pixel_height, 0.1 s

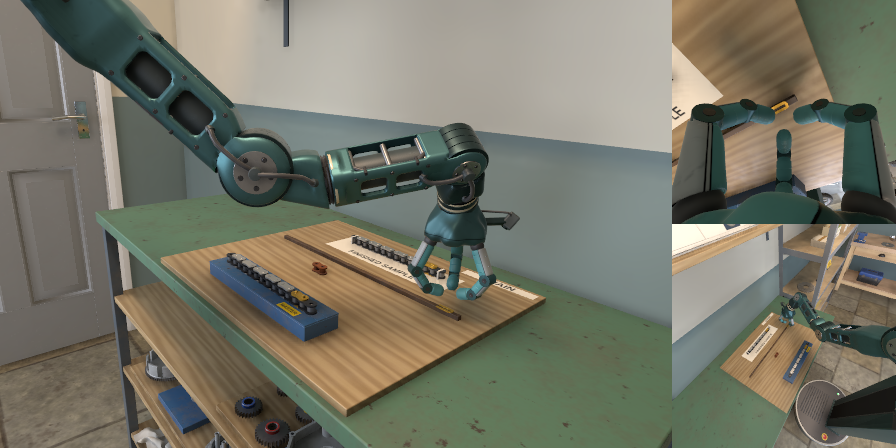R 194 319 666, 2 100 -4, -35 -3 -94, 24, tips 0 -20 136, 18 10 136, -18 10 136. Base. Camera 368, 1 30 96, 100 -3 0

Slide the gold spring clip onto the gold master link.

R449295047501500499501t500500500i500500500m500500500 B500500500
